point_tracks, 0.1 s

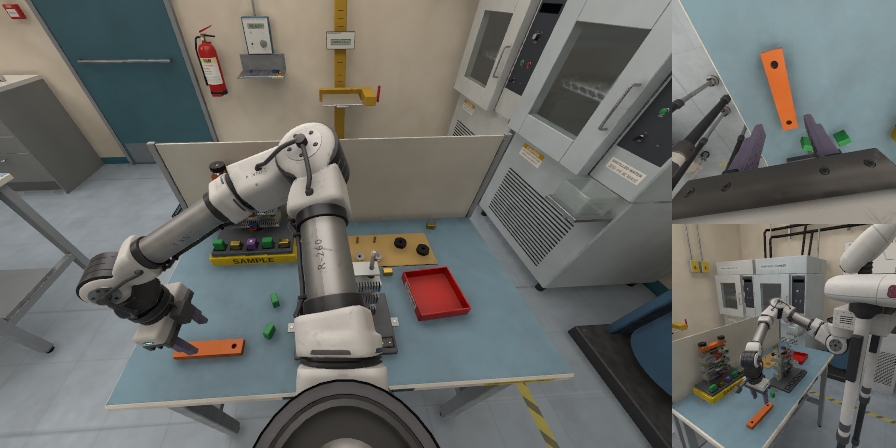R -305 240 536, 20 70 69, -6 -69 72, 54. Base. Camera 646, 0 -72 -69
0: (156.6, 307.9, 0.453)
1: (188.7, 351.5, 0.509)
2: (200.5, 316.8, 0.563)
base: (0.000, 0.000, 0.000)

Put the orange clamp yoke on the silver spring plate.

0: (164.1, 314.5, 0.476)
1: (194.1, 355.5, 0.532)
2: (205.0, 321.8, 0.585)
